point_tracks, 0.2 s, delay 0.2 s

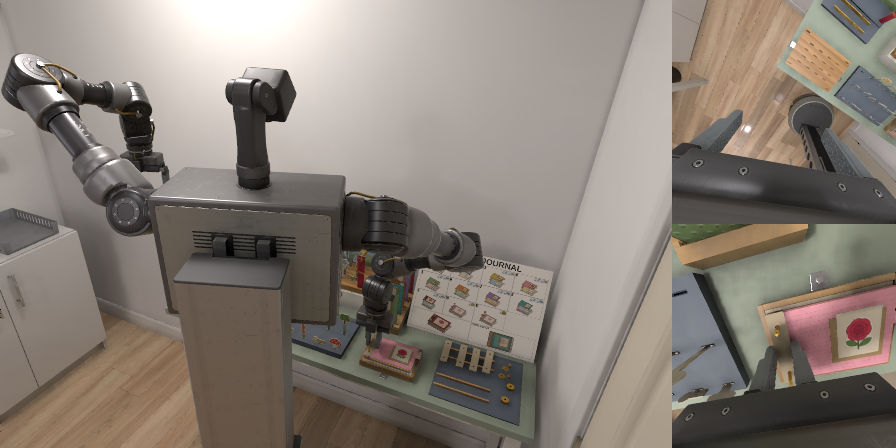R 120 383 1364, -3 89 45, 91 20 -35, 21. L -571 -97 1286, -3 89 45, 100 6 -6, 110. Base. Camera 1797, 3 -89 -45
0: (374.6, 312.0, 1.310)
1: (366.1, 339.8, 1.371)
2: (378.1, 343.6, 1.357)
10: (140.1, 152.7, 1.232)
11: (168.0, 192.1, 1.282)
12: (126.5, 189.7, 1.290)
base: (0.000, 0.000, 0.000)

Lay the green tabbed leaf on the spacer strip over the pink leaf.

0: (374.7, 311.5, 1.310)
1: (363.9, 338.6, 1.373)
2: (380.4, 343.9, 1.354)
10: (140.2, 152.7, 1.232)
11: (168.0, 192.1, 1.282)
12: (126.6, 189.7, 1.290)
